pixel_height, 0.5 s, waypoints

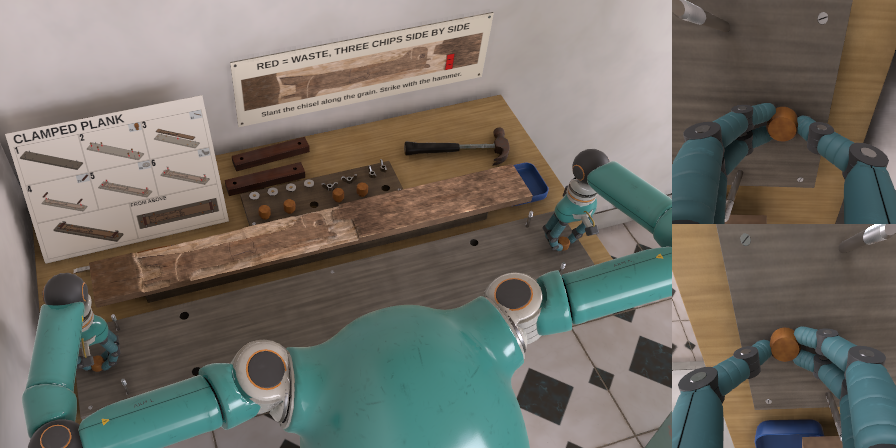R 515 1354 1086, 0 100 0, -96 0 -30, 18, tips 0 -18 145, 12 17 146, -12 15 146. L -468 1355 775, 0 100 -1, -95 -1 -30, 17, tips 0 18 145, 12 -15 146, -12 -17 146. Base. Camera 1376, 0 77 64, 100 0 0

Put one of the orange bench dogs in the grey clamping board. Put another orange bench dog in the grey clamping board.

R563239021500500500507t500495501i500504500m500504500 L095361021500500500507t500505500i500496500m500496501
